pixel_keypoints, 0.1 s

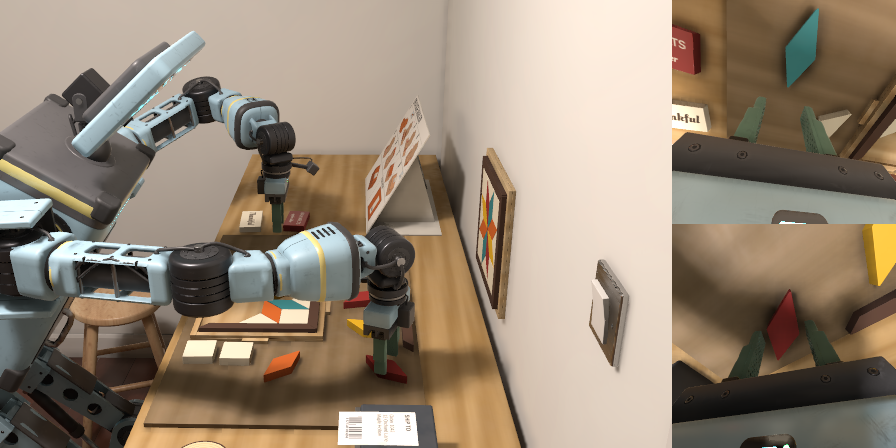R 89 236 1344, 1 92 39, 39 -37 84, 52. L -138 -3 1811, 0 92 39, -3 39 -92, 45. Base. Camera 1600, -1 -92 -39

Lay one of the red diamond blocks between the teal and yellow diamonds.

R550614502542718502556686502 L440426500 B500500500
